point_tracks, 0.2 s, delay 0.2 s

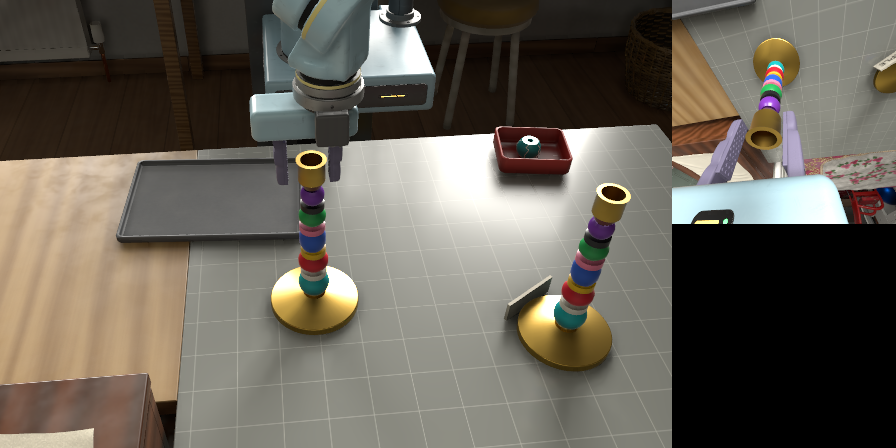R -8 -59 729, -1 74 67, 99 -7 9, 44. Camera 656, 0 -74 -67
0: (327.4, 68.1, 0.649)
1: (298.0, 169.8, 0.726)
2: (356.9, 166.1, 0.732)

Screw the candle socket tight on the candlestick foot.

0: (319.5, 60.9, 0.659)
1: (303.7, 175.2, 0.720)
2: (336.2, 145.9, 0.760)
